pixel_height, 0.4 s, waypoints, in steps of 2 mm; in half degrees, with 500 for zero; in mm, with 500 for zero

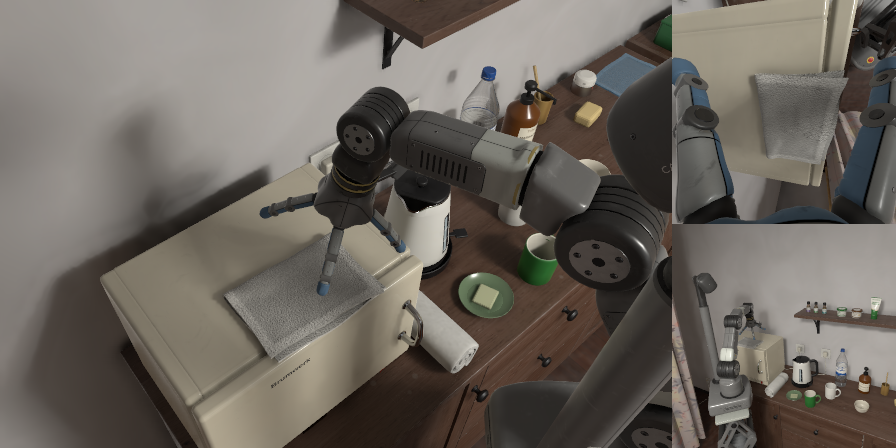R -7 651 547, -22 97 10, -15 7 -99, 126, tips 0 -98 107, 99 0 106, 0 97 107, -99 0 106. Camera 1891, 0 75 66, 100 0 0

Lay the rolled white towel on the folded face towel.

R383215615492498496500t500505503i487500510m500486510r513500510
